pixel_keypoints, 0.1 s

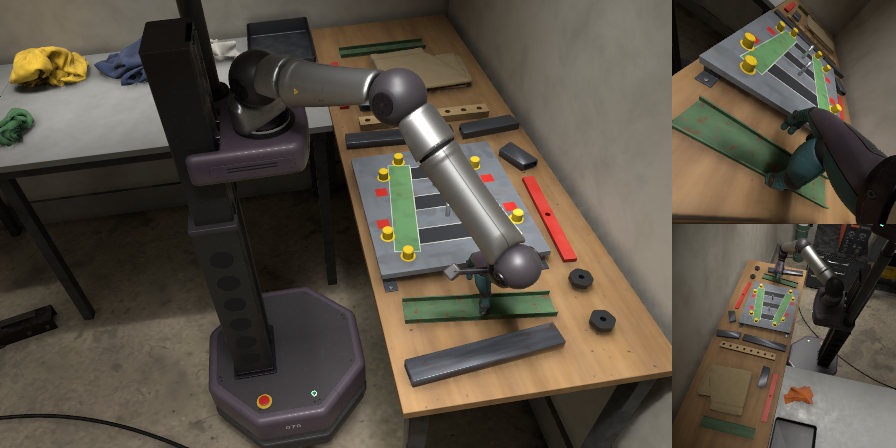R 299 140 1139, 5 71 70, -3 -70 71, 74, tips 15 2 124, 24 91 125, 6 91 125, -10 41 66, -21 39 60. Base. Camera 1804, -6 -72 -70

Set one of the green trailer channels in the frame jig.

R650544499647627501639578497t500500500i500500500m500500500r500500500l500500500
